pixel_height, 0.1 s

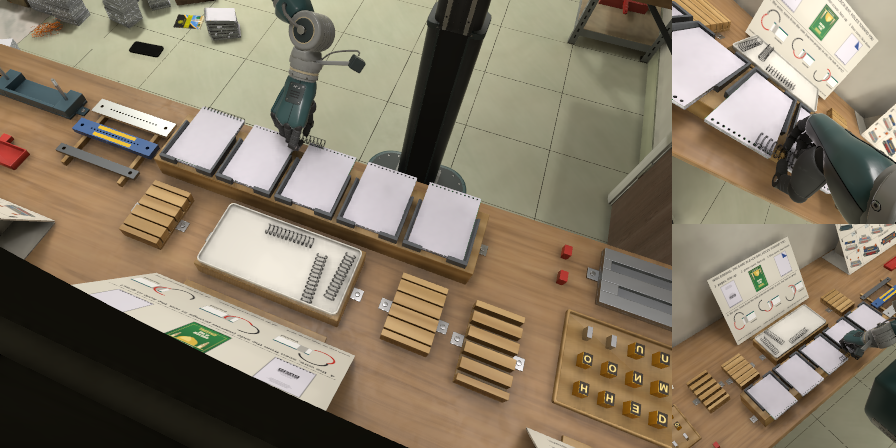R -68 745 630, 0 100 -1, -39 -1 -92, 7, tips 17 31 106, 18 61 108, 6 44 69, -9 41 61, -22 40 55. Base. Camera 817, 1 87 49, 100 -1 0

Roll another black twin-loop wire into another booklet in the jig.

R301142064500500500498t500501499i500498499m500500500r500500500l500500501 B500500500
